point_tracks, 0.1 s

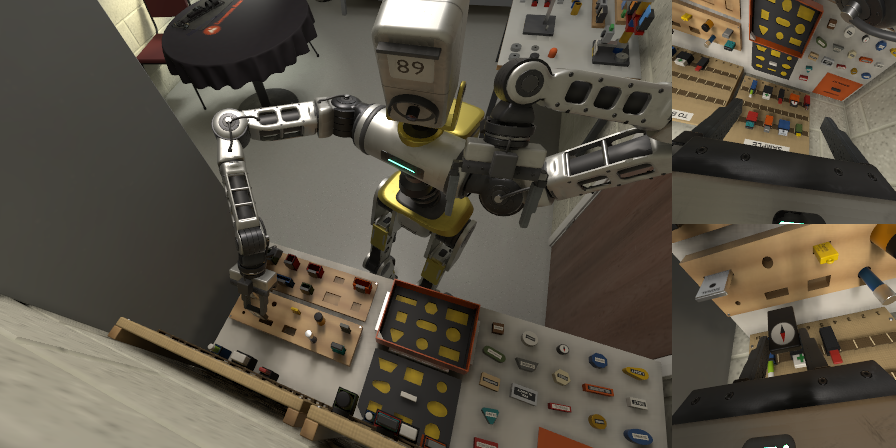R -215 221 885, -7 86 50, 92 24 -30, 41. L 257 -18 569, -4 89 45, 95 17 -26, 110. Base. Camera 969, -13 -53 -84
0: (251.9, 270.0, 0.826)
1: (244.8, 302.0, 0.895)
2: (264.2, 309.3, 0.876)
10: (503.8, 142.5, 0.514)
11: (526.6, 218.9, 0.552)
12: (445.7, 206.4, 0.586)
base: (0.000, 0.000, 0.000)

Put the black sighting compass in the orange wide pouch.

0: (262.5, 260.7, 0.806)
1: (255.5, 294.4, 0.874)
2: (273.7, 301.0, 0.858)
10: (503.9, 142.6, 0.514)
11: (526.6, 218.9, 0.552)
12: (445.8, 206.4, 0.586)
